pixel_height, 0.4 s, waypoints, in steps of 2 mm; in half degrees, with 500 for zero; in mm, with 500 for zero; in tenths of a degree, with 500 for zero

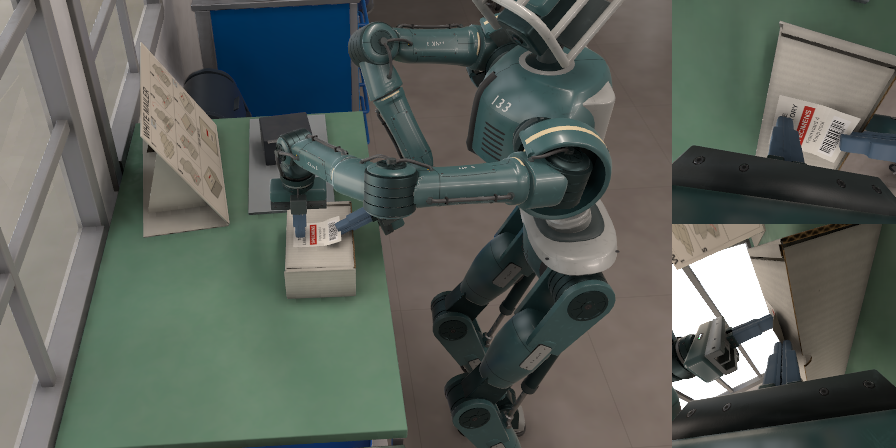R -22 1104 1329, -90 30 -32, 32 95 1, 0. L -110 1106 1324, -2 100 0, 100 2 4, 0. Base. Camera 2044, -2 64 77, 100 3 0

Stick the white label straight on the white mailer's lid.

R341226470500500500513 L299232466500500500500 B500500500
